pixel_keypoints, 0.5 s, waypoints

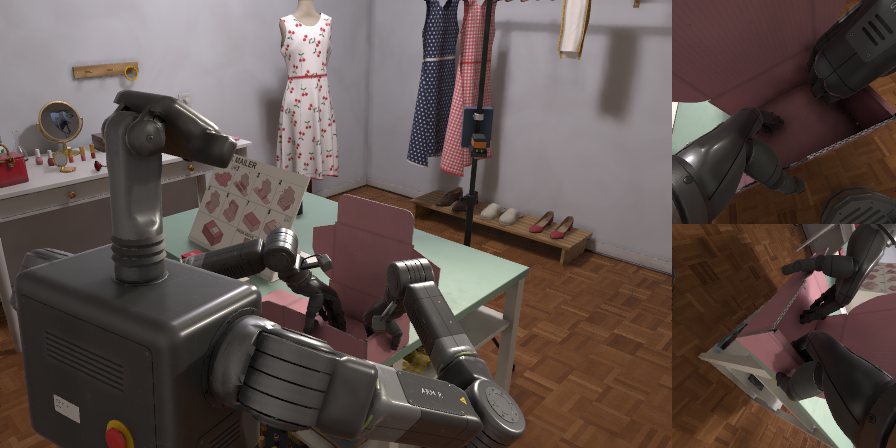R 118 258 1200, 35 80 49, -76 -7 65, 4, tips 15 41 121, 20 61 123, 4 60 122, -12 61 120, -27 67 109. L -24 238 1238, 6 100 6, -62 8 -78, 94, tips 15 6 123, 21 -104 125, 4 -103 126, -13 -105 122, -28 -102 103. Base. Camera 1516, 0 -93 -37

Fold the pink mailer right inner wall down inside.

R539619493556679503549676499t505533481i500486494m501490497r501496499l500496500 L485588505471677503502662499t501500500i500500500m500503501r500498500l500499500 B500501500
